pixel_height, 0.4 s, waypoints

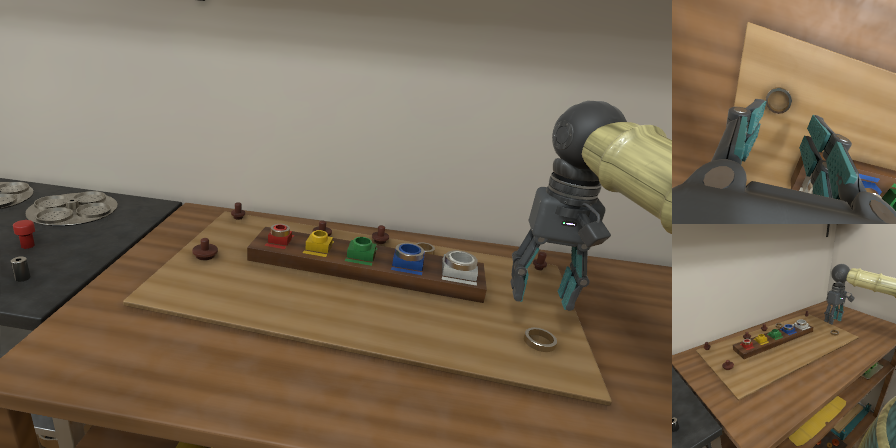R 335 364 610, 0 100 0, -98 0 22, 57. Base. Camera 461, 3 42 91, 100 -7 0

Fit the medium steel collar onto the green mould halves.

R550304078499500500500 B500500500
